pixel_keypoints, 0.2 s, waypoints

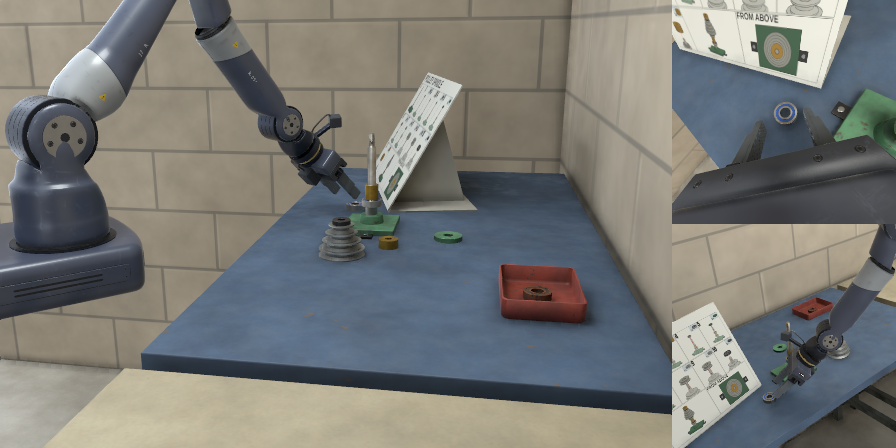R 17 -73 1516, 56 55 62, 64 19 -75, 56. Base. Camera 382, -1 -96 -27

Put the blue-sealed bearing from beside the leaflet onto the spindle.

R477403504499449504522457504 B500500500
